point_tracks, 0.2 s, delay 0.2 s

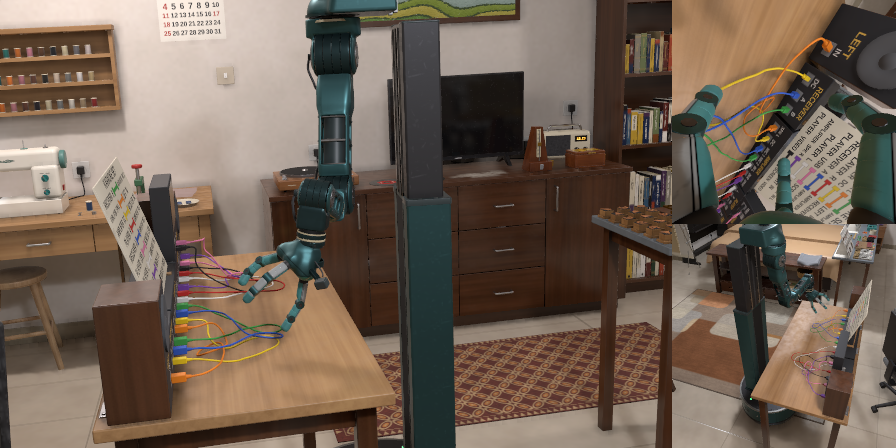R -159 153 1560, -72 70 1, -67 -68 -30, 127, tips 0 -85 152, 56 33 152, -56 32 152. Base. Camera 628, -5 -97 -23
0: (299.4, 256.8, 1.559)
1: (282.0, 320.7, 1.582)
2: (232.1, 273.8, 1.539)
3: (0.000, -0.085, 0.152)
4: (0.056, 0.033, 0.152)
5: (-0.056, 0.032, 0.152)
base: (0.000, 0.000, 0.000)

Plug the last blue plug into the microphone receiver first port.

done
